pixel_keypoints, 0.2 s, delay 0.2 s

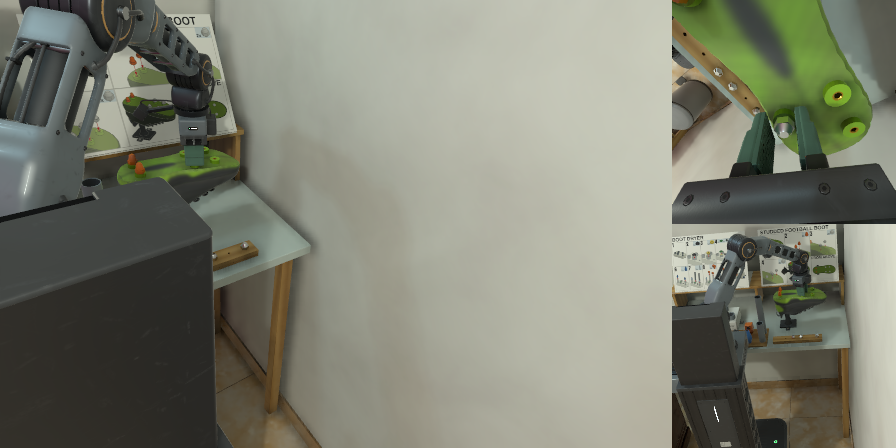R -311 -149 978, -13 81 57, -28 -58 77, 24. Base. Camera 689, 14 -81 -57

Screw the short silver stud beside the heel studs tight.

R355319500361402508356393492 B500500500
